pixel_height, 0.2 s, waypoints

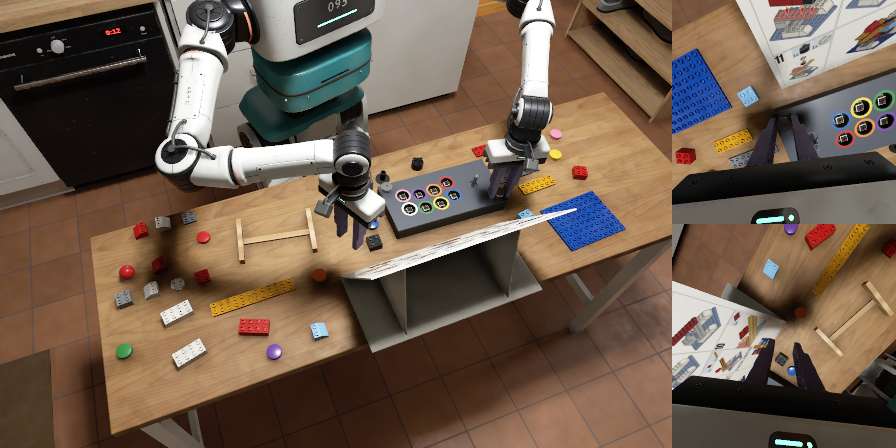R 23 892 563, 0 100 0, -72 0 70, 34. L 393 985 752, 0 100 0, -99 0 -12, 27. Base. Camera 1046, -1 83 55, 100 1 0

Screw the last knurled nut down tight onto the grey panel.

R349236154 L498190061500501501473 B500500500
